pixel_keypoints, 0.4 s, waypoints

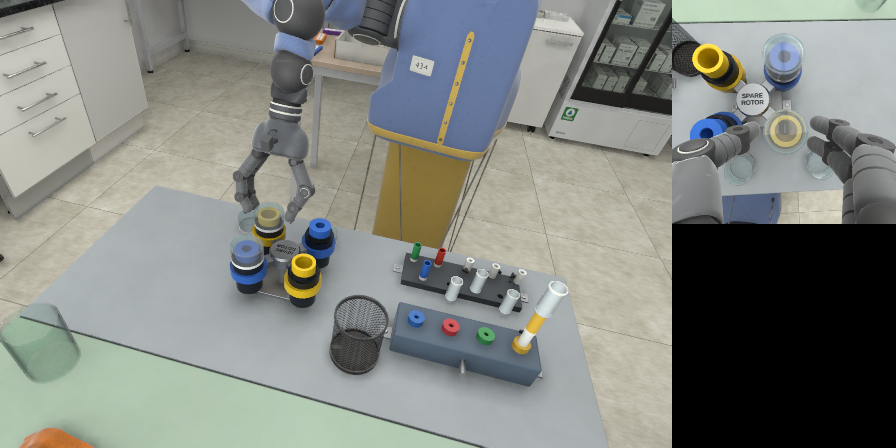R -132 -34 832, -20 92 34, -94 -28 20, 63, tips 0 -43 176, 15 43 178, -15 43 178. Base. Camera 1549, 9 -76 -64

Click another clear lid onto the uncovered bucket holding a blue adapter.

R433343507446441507404421511t500492500i500506500m500506500 B500500500
